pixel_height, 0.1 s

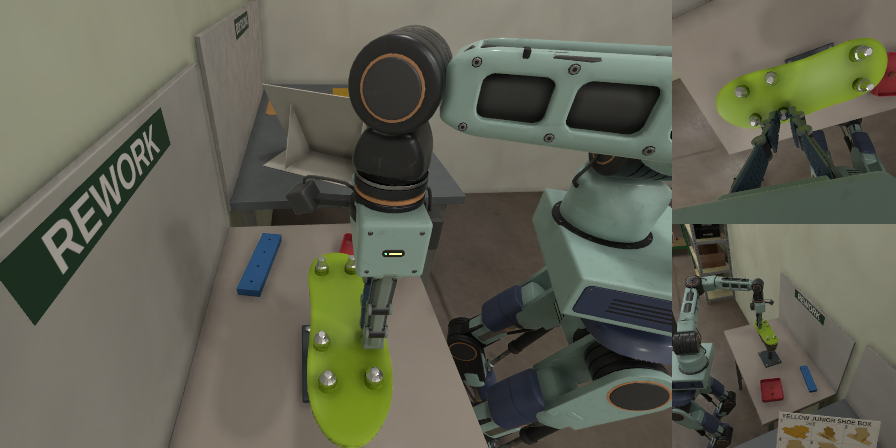R 52 342 270, 0 100 0, -3 0 100, 17. Base. Camera 576, 1 58 81, 100 -2 0

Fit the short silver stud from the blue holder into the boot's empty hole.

R372321238500521500494 B500500500
